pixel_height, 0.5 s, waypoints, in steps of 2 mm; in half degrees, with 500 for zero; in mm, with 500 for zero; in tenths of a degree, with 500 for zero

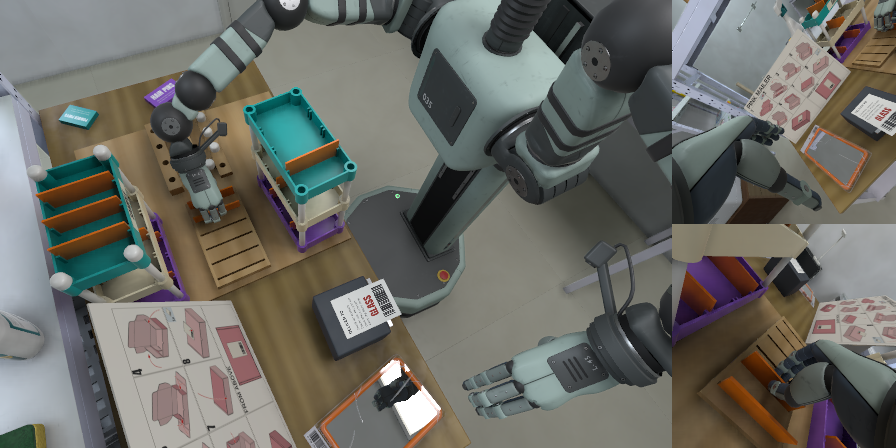R -196 728 381, 0 100 1, 46 0 -89, 4, tips 13 32 103, 18 48 104, 3 51 105, -10 50 102. L 239 458 38, 0 100 0, 91 0 41, 81, tips 13 10 103, 18 -89 104, 3 -89 105, -11 -90 102. Base. Camera 1576, 7 90 44, 100 -8 0

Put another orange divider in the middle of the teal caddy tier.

R216208424500500500496t500499501i500493501m500492500r499496500 L505370559500500500500
